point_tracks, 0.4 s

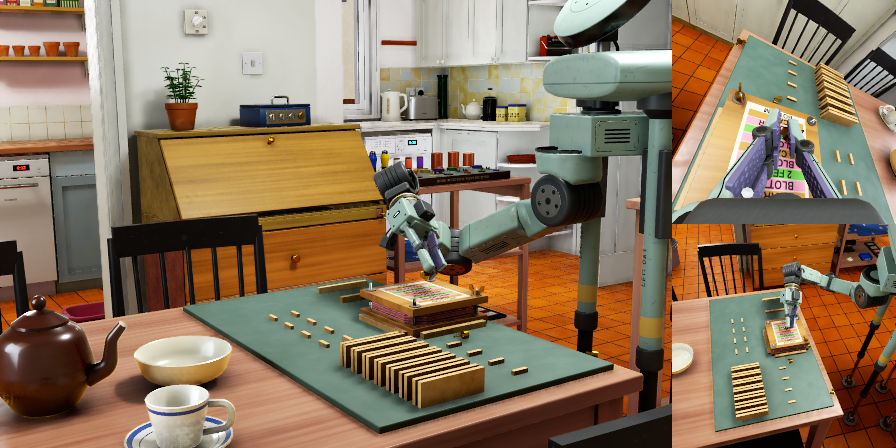R 178 76 1525, 23 67 -71, -75 -34 -57, 8. Base. Camera 1199, -2 -99 -16
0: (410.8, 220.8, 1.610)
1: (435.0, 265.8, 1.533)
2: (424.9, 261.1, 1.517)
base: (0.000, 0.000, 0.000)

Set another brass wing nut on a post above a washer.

0: (386.3, 231.9, 1.677)
1: (411.7, 264.6, 1.584)
2: (399.6, 264.4, 1.576)
